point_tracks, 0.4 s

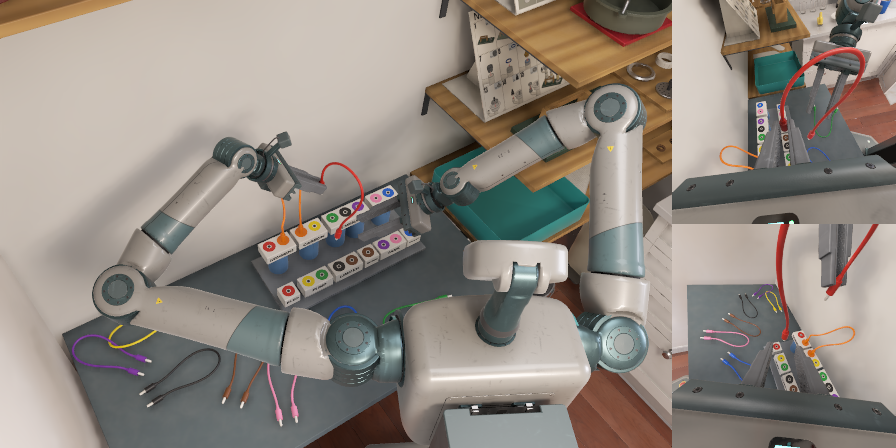R 67 7 1522, -79 34 51, -5 -87 50, 40. L -42 -89 1476, 62 17 77, 47 70 -53, 13. Base. Camera 1559, 3 -62 -78
0: (405.3, 208.1, 1.461)
1: (363.9, 237.0, 1.507)
2: (361.9, 215.0, 1.537)
10: (281.3, 172.5, 1.384)
11: (320.0, 189.2, 1.467)
12: (313.5, 179.6, 1.485)
base: (0.000, 0.000, 0.000)

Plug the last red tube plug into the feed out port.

0: (384.9, 212.2, 1.474)
1: (344.2, 240.5, 1.520)
2: (342.7, 219.2, 1.549)
10: (281.4, 172.4, 1.385)
11: (318.8, 187.2, 1.471)
12: (314.9, 181.4, 1.482)
